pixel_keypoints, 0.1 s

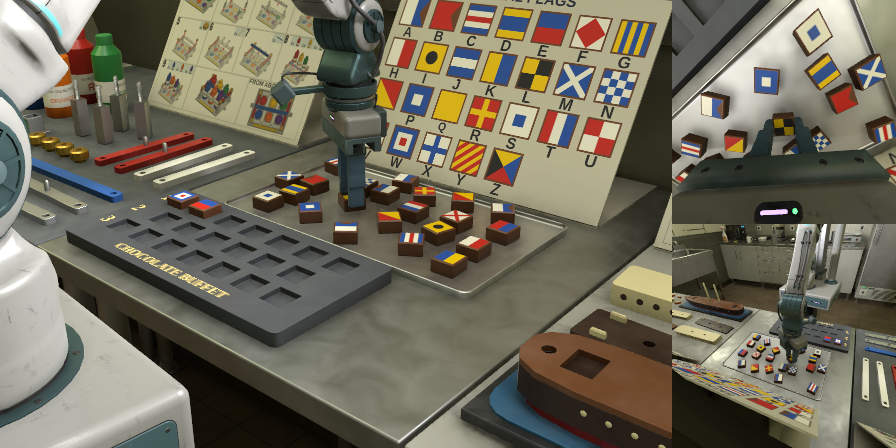R 21 -42 1070, 3 91 40, -28 -38 88, 29. Camera 423, -2 -91 -41

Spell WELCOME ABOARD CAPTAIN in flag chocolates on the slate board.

R512296489516433502511425479
